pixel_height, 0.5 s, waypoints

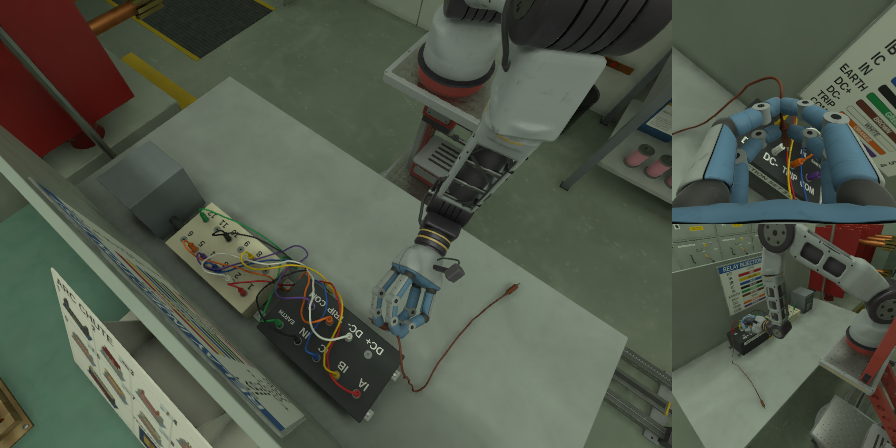R 101 603 110, -48 25 -84, -75 -62 24, 0, tips 18 -8 143, 18 2 141, -18 10 144, -18 -11 144. Base. Camera 830, 1 89 45, 100 -1 0

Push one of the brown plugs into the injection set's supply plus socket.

R383334217466516477500t500526483i500467475m500459471r500542470 B500500500
